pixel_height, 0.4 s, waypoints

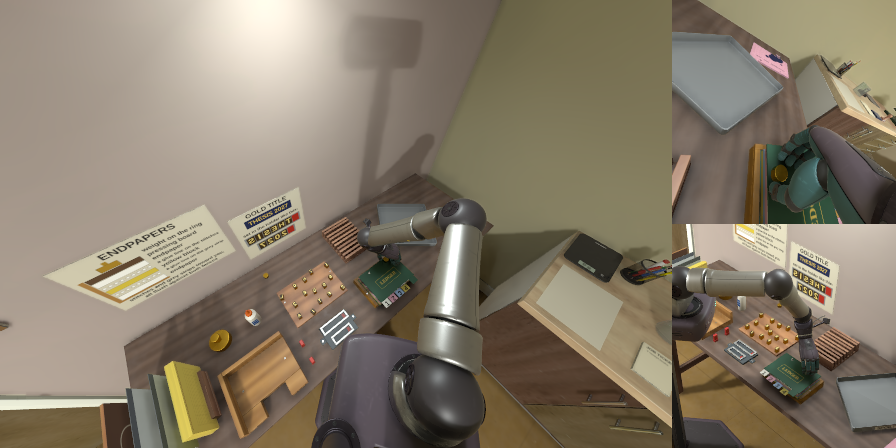R 225 887 495, 0 100 0, 99 0 15, 32, tips 15 23 125, 21 70 125, 3 70 126, -13 70 122, -28 72 109. Base. Camera 974, 0 79 61, 100 0 0

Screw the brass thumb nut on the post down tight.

R385257087500392500499t500500500i500500500m500500500r500500500l500500500 B500500500
